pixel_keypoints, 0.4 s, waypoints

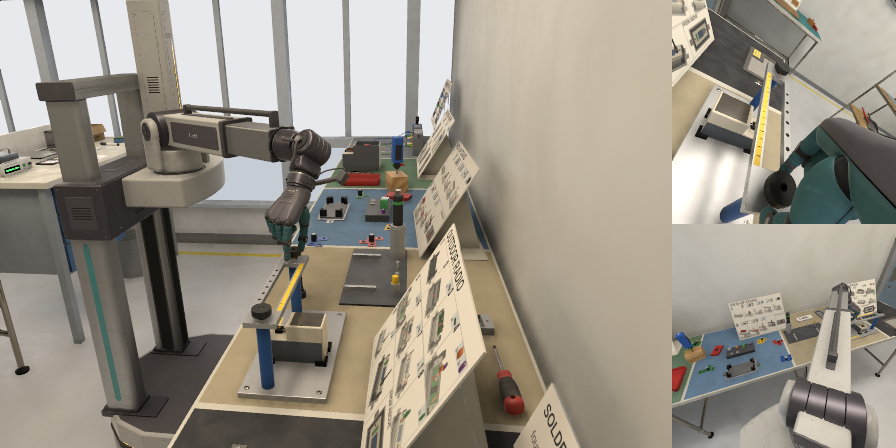R -91 58 1079, 3 94 35, -50 32 -81, 17, tips 15 21 122, 15 72 123, 7 32 71, -7 28 66, -17 31 57. Base. Camera 587, -3 -94 -34

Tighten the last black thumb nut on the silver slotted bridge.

R454458501454533504460543496t500496500i501504500m500502510r499502510l499500511 B500500500
